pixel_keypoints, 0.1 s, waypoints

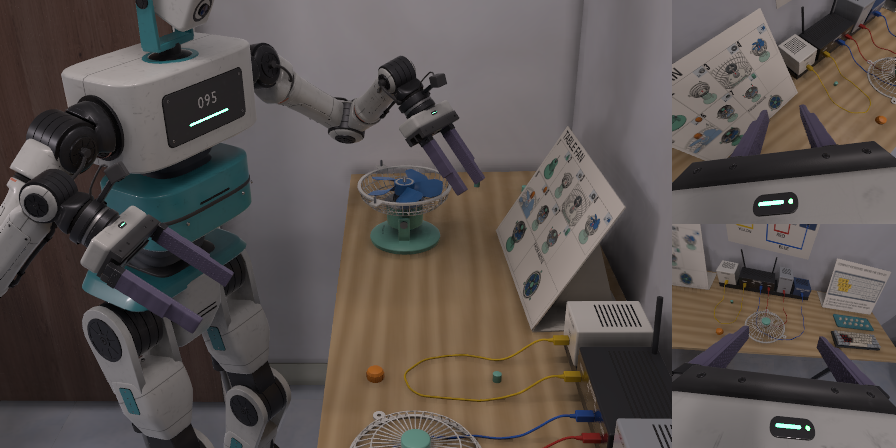R -179 102 1123, 84 55 6, -18 38 -91, 128. L 263 -83 1601, 55 84 -6, -62 36 -69, 58. Base. Camera 917, -5 -89 -45

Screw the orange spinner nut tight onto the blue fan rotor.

R299538500388573500354646500 L578383447603471447623453446 B500500500
